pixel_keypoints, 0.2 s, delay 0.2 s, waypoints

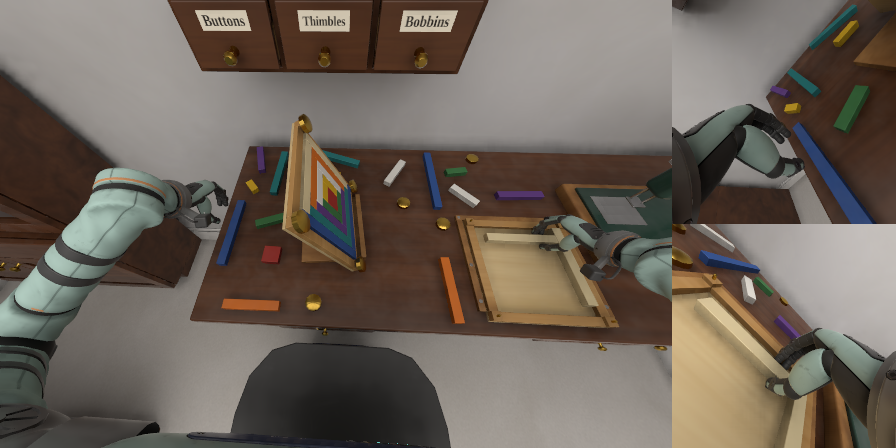R 488 34 530, -5 34 94, -1 -94 34, 21, tips 14 22 104, 20 56 105, 6 55 105. L -268 -30 515, 2 49 87, -6 87 -49, 34, tips 13 -16 104, 18 -62 105, 4 -63 105. Base. Head 3 46. Camera 504, -1 -50 -87

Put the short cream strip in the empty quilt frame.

R762493500707535498701506502t500496500i500502500m500501500 L353425501380494499387465500t500500500i500500500m500500500 B500500500
